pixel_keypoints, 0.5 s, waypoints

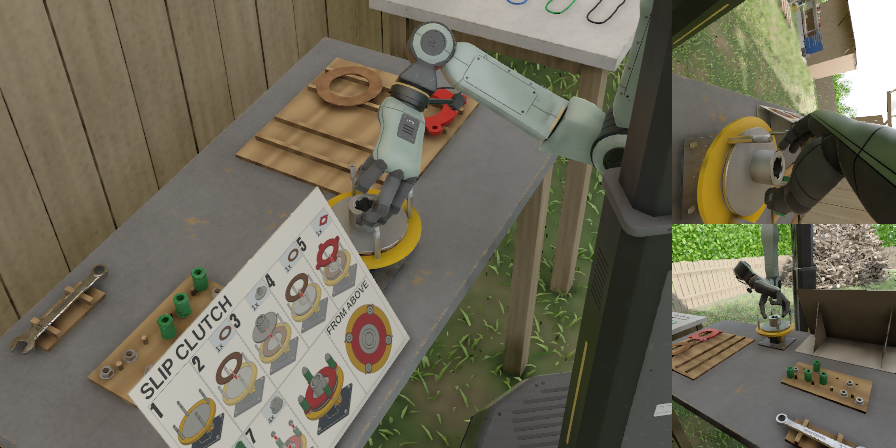R 50 -41 1495, -54 64 54, 8 68 -73, 68, tips 19 14 148, 30 98 150, 7 106 149, -13 48 80. Base. Camera 1149, -6 -72 -69

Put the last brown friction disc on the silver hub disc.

R573348476526402476532453478t500500500i500501501m501493500r500500500 B500500500
